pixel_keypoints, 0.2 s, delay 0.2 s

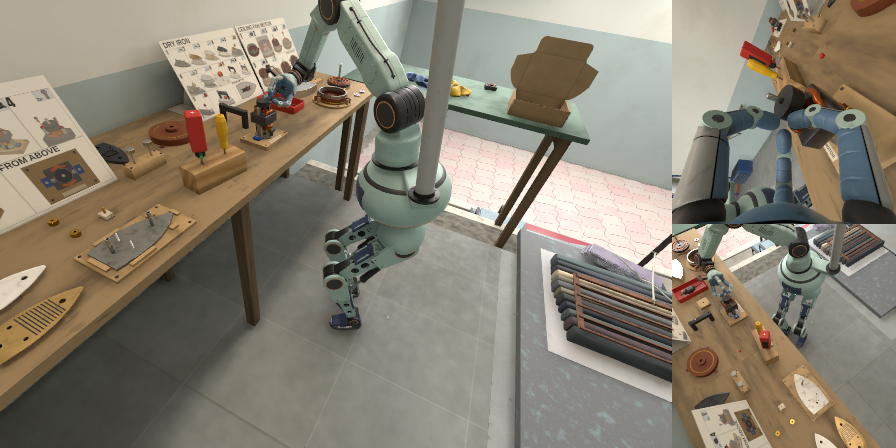R -242 -455 1148, -45 71 -54, -1 60 80, 12, tips 0 -14 132, 13 6 133, -12 7 132. Base. Camera 1412, 10 -75 -66

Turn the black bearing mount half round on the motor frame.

R454276500437289493438309508t500493500i505504500m494503500 B500500500
